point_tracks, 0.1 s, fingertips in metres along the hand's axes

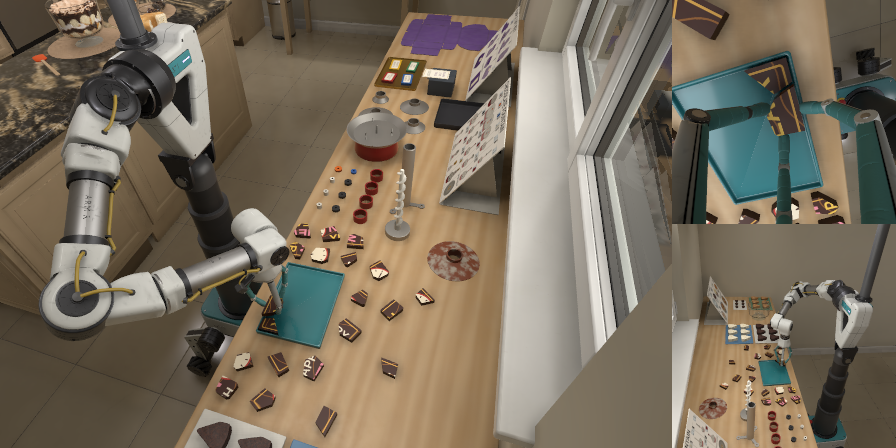R -166 213 1134, 5 69 72, -46 -63 63, 41, tips 0 -25 200, 24 14 200, -24 14 199. Base. Camera 1002, -5 -69 -72
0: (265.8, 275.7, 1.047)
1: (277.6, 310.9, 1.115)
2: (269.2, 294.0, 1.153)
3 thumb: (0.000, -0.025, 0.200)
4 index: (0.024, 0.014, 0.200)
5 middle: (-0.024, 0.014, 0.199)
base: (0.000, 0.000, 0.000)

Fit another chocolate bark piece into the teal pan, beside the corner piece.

0: (267.6, 276.5, 1.051)
1: (277.1, 309.4, 1.124)
2: (270.6, 296.6, 1.152)
3 thumb: (0.000, -0.020, 0.199)
4 index: (0.017, 0.010, 0.198)
5 middle: (-0.018, 0.010, 0.198)
